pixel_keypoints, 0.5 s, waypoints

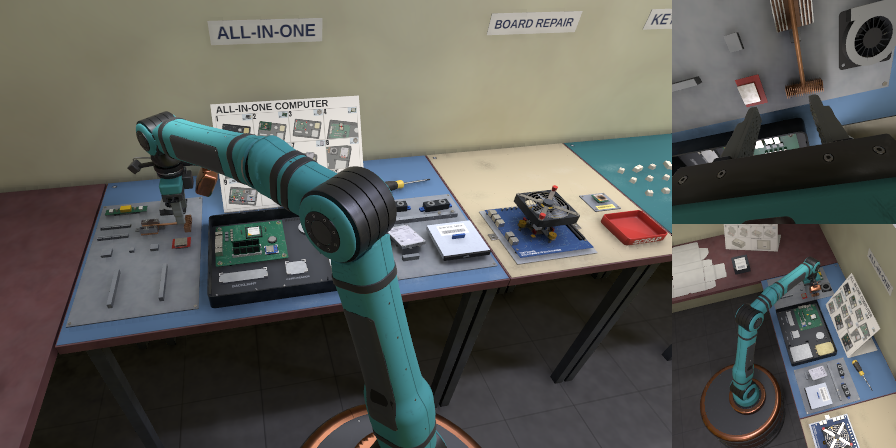R -401 -33 1107, -3 76 65, -20 -64 74, 58. Camera 786, 3 -76 -65

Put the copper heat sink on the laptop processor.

R298428521309498520313470519
